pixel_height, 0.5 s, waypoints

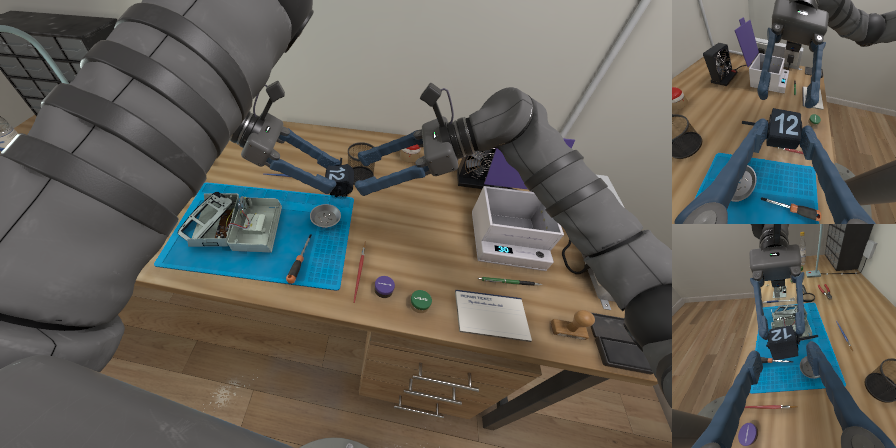R 59 400 479, -85 51 12, 10 -6 99, 66. L -15 414 488, 85 51 -11, -13 0 -99, 48. Camera 643, 0 76 65, 100 0 0

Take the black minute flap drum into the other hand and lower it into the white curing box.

R351176226501500500499 L327173230500500500486
